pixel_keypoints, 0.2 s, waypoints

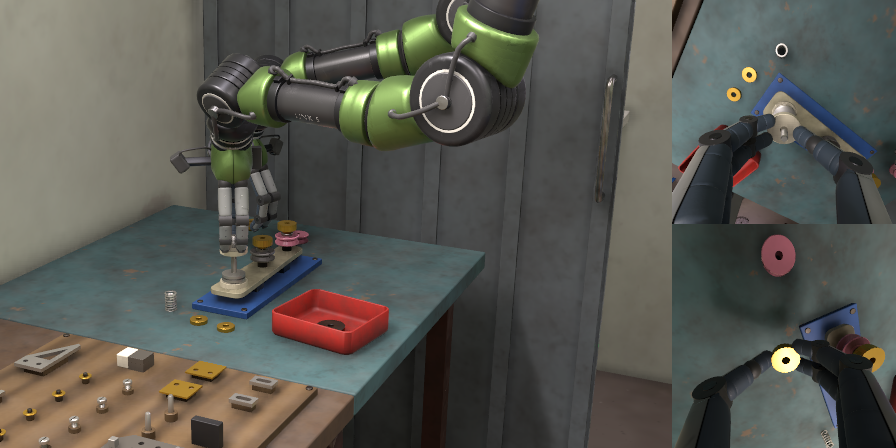R -141 -5 1679, 11 97 19, 77 4 -64, 19, tips 0 -19 144, 12 17 144, -12 18 145. L -149 19 1452, -2 95 30, -15 -30 94, 20, tips 0 19 145, 12 -18 147, -12 -19 147. Base. Camera 560, 2 -95 -30

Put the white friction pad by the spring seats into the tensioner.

R406388500410493497420495503t500527487i500479491m500476489 L395424506396538501397547511t500469483i500525488m500525488 B500500500
